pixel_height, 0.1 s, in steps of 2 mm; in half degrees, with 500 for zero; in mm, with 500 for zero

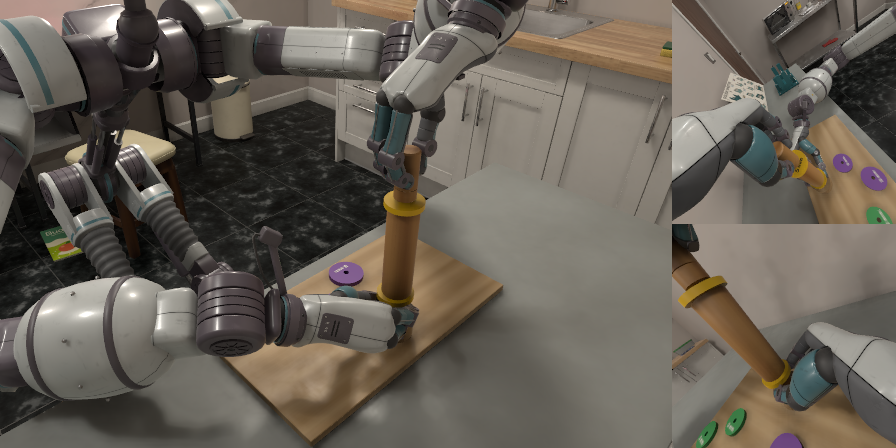R 91 527 589, 48 46 74, 84 0 -54, 11, tips 21 37 153, 24 80 155, 9 56 79. L 95 301 596, 0 100 0, 69 0 72, 20, tips 21 -38 153, 34 -77 154, 8 -78 154. Camera 1411, 1 55 84, 100 -2 0

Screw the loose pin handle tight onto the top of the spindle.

R391306442500500500489t504529490i505469488m500500500 L407166555500482499501t500501500i500499500m500499500
